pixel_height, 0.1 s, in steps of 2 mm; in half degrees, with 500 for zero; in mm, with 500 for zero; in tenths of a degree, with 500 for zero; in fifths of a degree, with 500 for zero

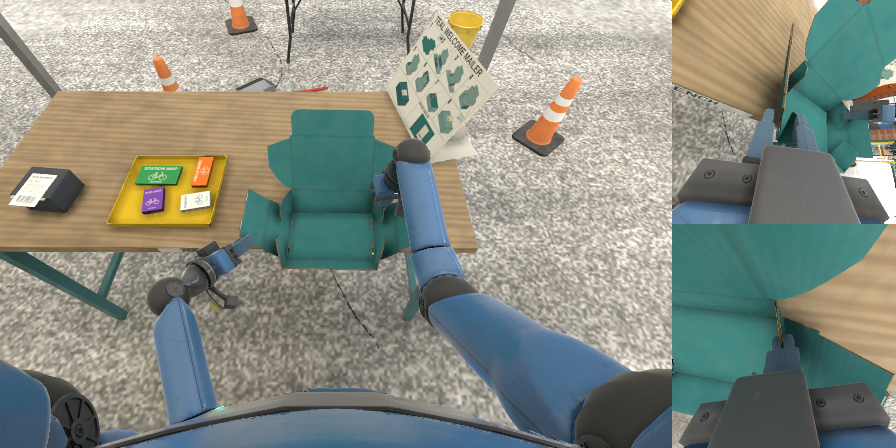R 124 735 533, -17 98 13, 96 14 24, 2. L -224 703 394, 41 47 78, 78 -63 -3, 26. Base. Head 0 57. Camera 1609, 0 84 54, 100 0 0

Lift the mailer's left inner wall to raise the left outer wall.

R380204437500500500498 L242250455484514502500
